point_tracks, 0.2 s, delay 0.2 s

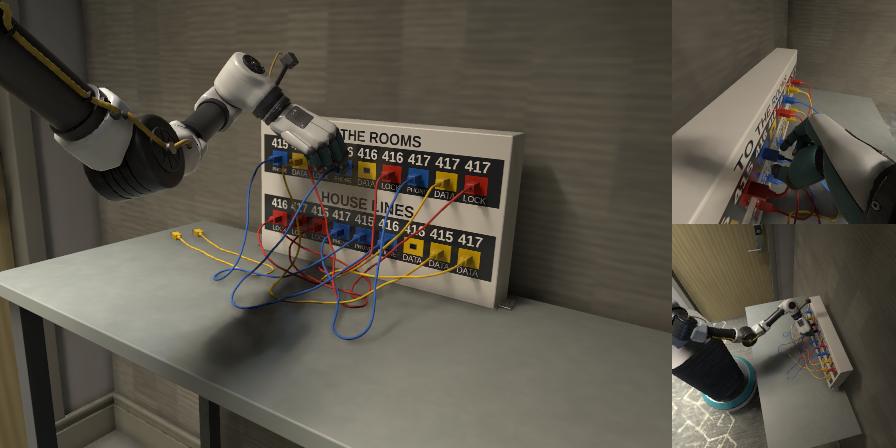R -5 -105 1005, 33 69 64, 79 17 -59, 12, tips 15 28 125, 15 67 126, 6 44 74, -9 40 66, -22 39 59. Base. Camera 1219, 3 -97 -26
0: (308.5, 112.1, 0.928)
1: (325.3, 165.0, 1.014)
2: (339.1, 166.9, 0.995)
3: (0.015, 0.028, 0.125)
4: (0.015, 0.067, 0.126)
5: (0.006, 0.044, 0.074)
6: (-0.009, 0.040, 0.066)
7: (-0.022, 0.039, 0.059)
base: (0.000, 0.000, 0.000)

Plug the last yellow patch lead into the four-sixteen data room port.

0: (307.7, 111.3, 0.926)
1: (324.8, 164.3, 1.012)
2: (338.2, 166.1, 0.994)
4: (0.015, 0.065, 0.125)
5: (0.006, 0.043, 0.074)
base: (-0.001, 0.000, -0.001)
